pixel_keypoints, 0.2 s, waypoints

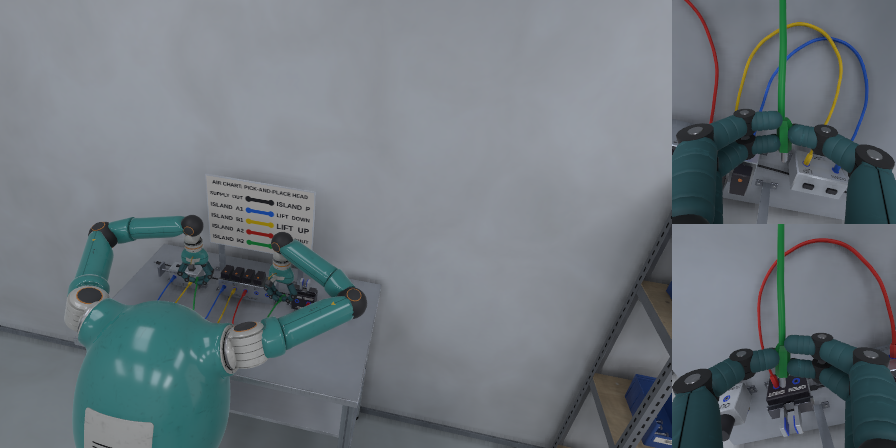R -190 261 1645, -8 85 51, -89 -29 35, 5, tips 0 -13 130, 12 9 132, -12 10 131. L -490 205 1683, -8 85 52, -100 -5 -8, 5, tips 0 12 130, 12 -10 132, -12 -10 131. Base. Camera 1258, 8 -85 -52

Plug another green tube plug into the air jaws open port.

R449569504450612506446610503t500515490i500486491m500487492 L377547501377588502381588500t500483488i500516489m500516490 B500500500
